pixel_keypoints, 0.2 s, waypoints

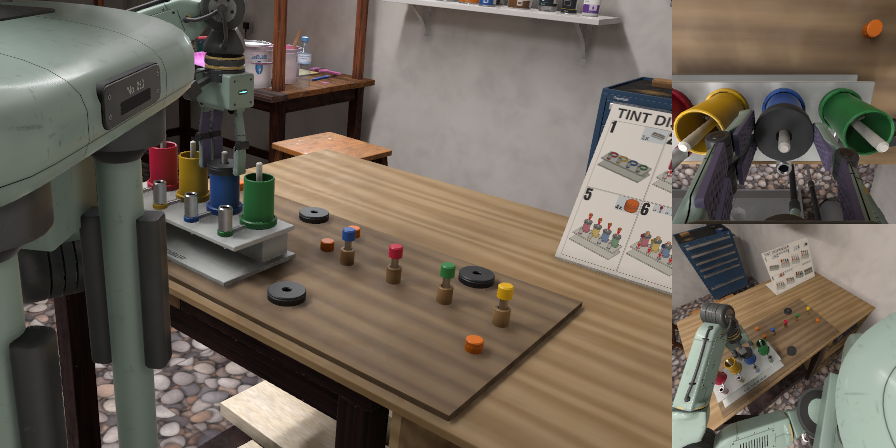R -185 -107 1170, -6 93 37, 76 28 -58, 56. Base. Camera 498, 6 -93 -36

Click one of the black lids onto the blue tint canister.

R389296501371395504407412496 B500500500
